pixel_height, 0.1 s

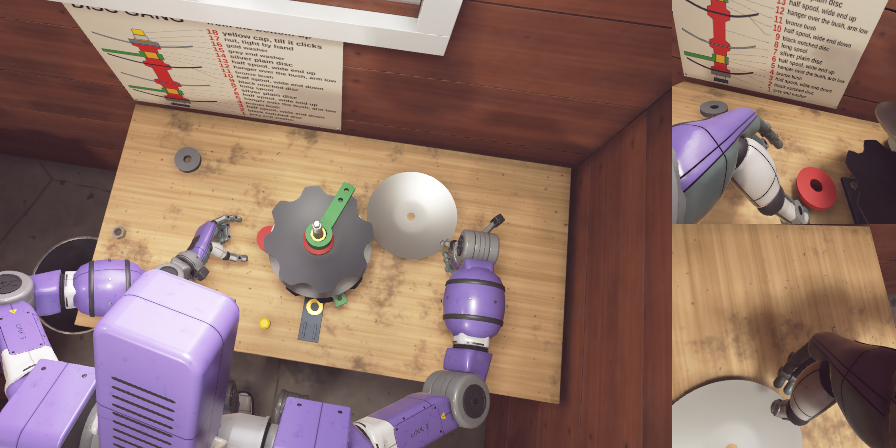R 268 1270 277, -37 77 52, 45 64 -62, 14, tips 15 33 124, 24 61 125, 6 62 125, -10 40 66. L -227 1269 303, 69 71 13, 19 0 -98, 55, tips 15 1 124, 15 -94 125, 6 -44 74, -10 -40 66. Base. Camera 1349, 0 97 26, 100 0 0

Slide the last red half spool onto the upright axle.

R447248079500500500501t500500500i500500500m500500500r500500500 L242237076500500500499t500500499i500500500m500500500r500500500 B500500500
